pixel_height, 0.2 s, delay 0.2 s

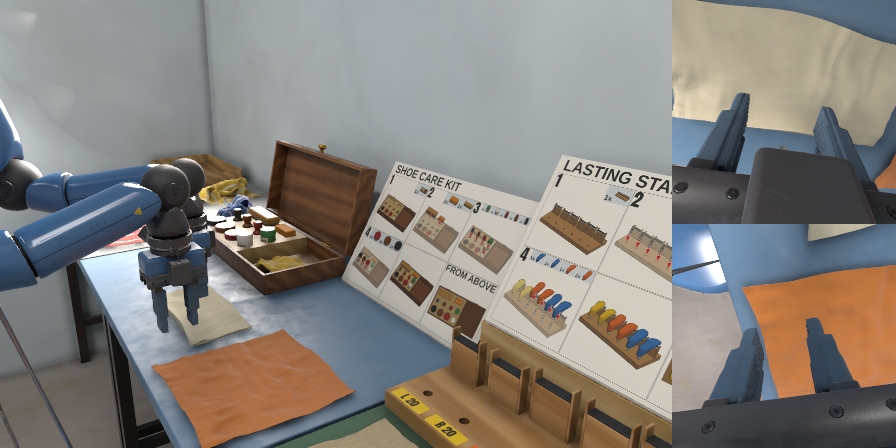R -265 451 870, 0 100 0, 84 0 54, 39. L -289 485 1084, 0 100 1, 54 0 -84, 59. Base. Camera 548, 0 31 95, 100 0 0

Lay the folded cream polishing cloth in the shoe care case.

L199301023500500500500 B500500500
